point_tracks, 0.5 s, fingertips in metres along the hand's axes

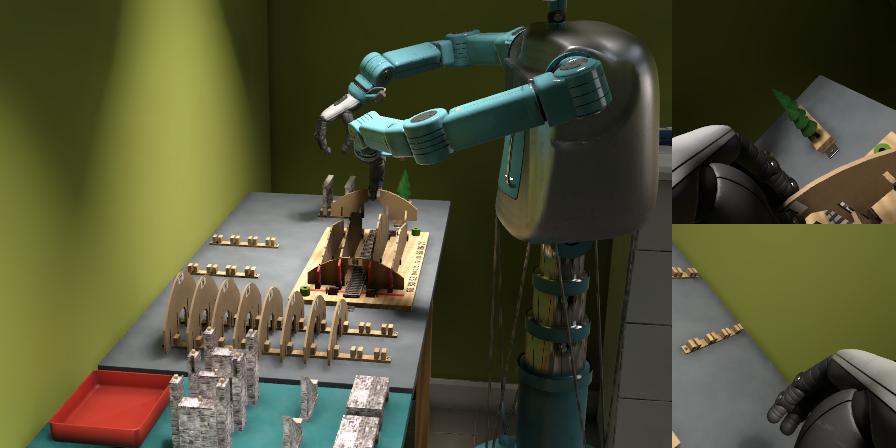R 0 -191 2578, 0 95 31, -100 1 -3, 26, tips 15 27 124, 24 67 126, 7 67 126. L 92 -72 2454, -4 91 41, -15 40 -91, 0, tips 14 -39 124, 24 -53 126, 6 -54 125. Base. Camera 817, 0 -95 -31
0: (334.7, 100.2, 2.540)
1: (343.9, 147.0, 2.578)
2: (325.9, 147.2, 2.577)
3 thumb: (0.015, 0.027, 0.124)
4 index: (0.024, 0.067, 0.126)
5 middle: (0.007, 0.067, 0.126)
10: (376.2, 145.7, 2.404)
11: (372.7, 194.4, 2.444)
12: (373.6, 191.3, 2.463)
13 thumb: (0.014, -0.039, 0.124)
14 index: (0.024, -0.053, 0.126)
15 middle: (0.006, -0.054, 0.125)
base: (0.000, 0.000, 0.000)

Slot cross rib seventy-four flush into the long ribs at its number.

0: (334.7, 100.2, 2.540)
1: (343.9, 147.1, 2.578)
2: (325.8, 147.3, 2.577)
3 thumb: (0.015, 0.026, 0.124)
5 middle: (0.007, 0.067, 0.125)
10: (376.0, 160.8, 2.416)
11: (372.4, 209.0, 2.456)
12: (373.4, 205.8, 2.475)
13 thumb: (0.015, -0.048, 0.121)
14 index: (0.023, -0.048, 0.124)
15 middle: (0.006, -0.051, 0.124)
